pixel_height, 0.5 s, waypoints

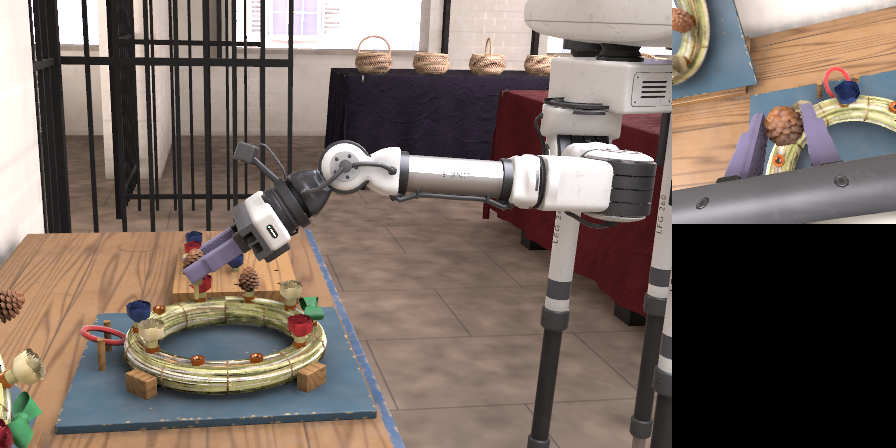R -169 312 957, -82 54 -17, -20 0 98, 32. Base. Camera 482, 1 26 97, 100 -2 0

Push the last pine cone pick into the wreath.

R192278163500499500498 B500500500
